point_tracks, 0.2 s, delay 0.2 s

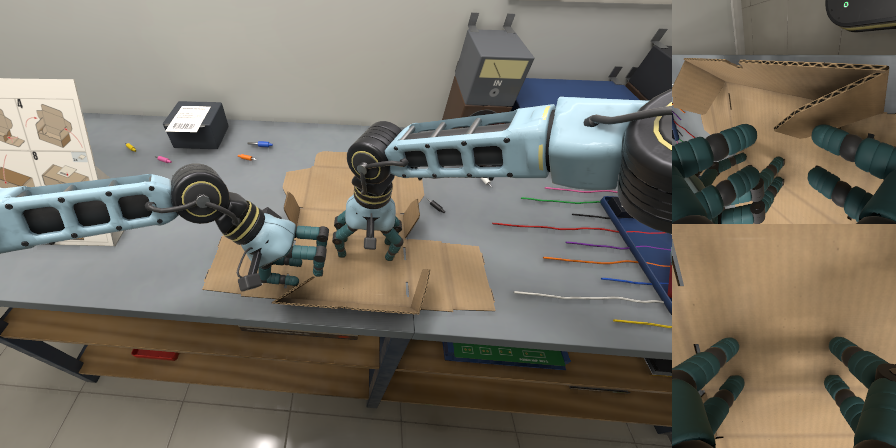R 58 42 616, 0 64 76, -100 -6 5, 73, tips 19 -44 131, 19 45 131, -19 44 131, -19 -44 131. L -38 79 535, 63 54 56, -77 36 52, 37, tips 19 27 111, 19 -26 110, -19 -26 111, -19 26 111. Base. Head 4 50. Camera 514, 0 -65 -76
0: (370.4, 201.5, 0.524)
1: (389.3, 246.2, 0.614)
2: (341.2, 243.2, 0.618)
3: (0.019, -0.044, 0.131)
4: (0.019, 0.045, 0.131)
5: (-0.019, 0.044, 0.131)
6: (-0.019, -0.044, 0.131)
10: (257.8, 232.4, 0.468)
11: (300.4, 274.6, 0.550)
12: (325.2, 264.9, 0.520)
13: (0.019, 0.027, 0.111)
14: (0.019, -0.026, 0.110)
15: (-0.019, -0.026, 0.111)
16: (-0.019, 0.026, 0.111)
base: (0.000, 0.000, 0.000)
head: (0.068, 0.869)

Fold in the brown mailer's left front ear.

0: (370.4, 206.7, 0.534)
1: (388.1, 250.1, 0.624)
2: (342.6, 247.3, 0.628)
3: (0.019, -0.042, 0.131)
4: (0.019, 0.043, 0.132)
10: (253.1, 207.8, 0.474)
11: (295.8, 253.2, 0.556)
12: (320.2, 242.4, 0.527)
14: (0.019, -0.027, 0.111)
16: (-0.019, 0.027, 0.111)
